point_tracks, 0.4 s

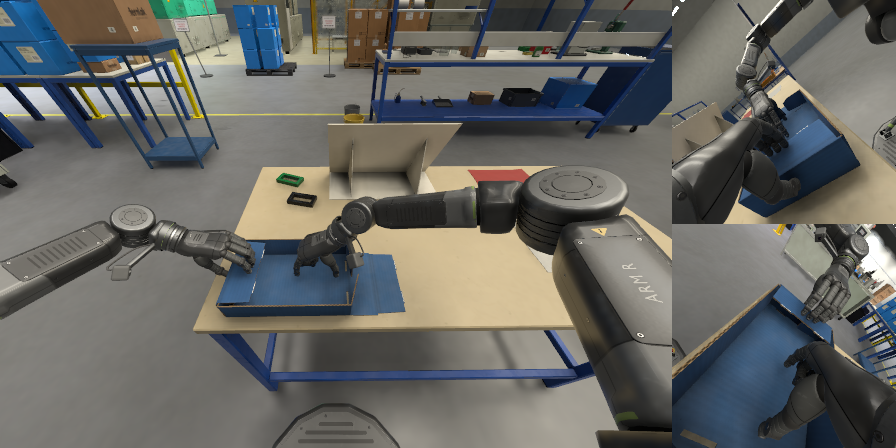R -57 128 591, -4 72 69, -100 -2 -3, 63, tips 17 -10 123, 15 92 127, 6 44 74, -10 40 66, -21 39 59. L -242 114 549, 38 66 65, -93 28 26, 49, tips 15 -15 124, 21 -78 125, 4 -79 125, -12 -79 122, -27 -81 110. Base. Head 0 39. Camera 530, 0 -71 -70
0: (312.0, 241.4, 0.508)
1: (329.0, 271.8, 0.593)
2: (297.6, 271.3, 0.590)
3: (0.017, -0.010, 0.123)
4: (0.015, 0.092, 0.127)
5: (0.006, 0.044, 0.074)
6: (-0.010, 0.040, 0.066)
7: (-0.021, 0.039, 0.059)
10: (198.2, 239.9, 0.471)
11: (225.1, 272.7, 0.558)
12: (247.8, 266.4, 0.540)
13: (0.015, -0.015, 0.124)
14: (0.021, -0.078, 0.125)
15: (0.004, -0.079, 0.125)
16: (-0.012, -0.079, 0.122)
17: (-0.027, -0.081, 0.110)
base: (0.000, 0.000, 0.000)
head: (0.000, 0.682)

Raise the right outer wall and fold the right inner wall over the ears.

0: (314.3, 238.5, 0.507)
1: (331.6, 269.5, 0.593)
2: (297.3, 268.6, 0.588)
3: (0.015, -0.012, 0.123)
4: (0.015, 0.104, 0.124)
7: (-0.021, 0.038, 0.059)
10: (196.4, 240.4, 0.472)
11: (225.0, 273.0, 0.558)
12: (247.2, 266.2, 0.539)
15: (0.004, -0.080, 0.125)
17: (-0.027, -0.080, 0.110)
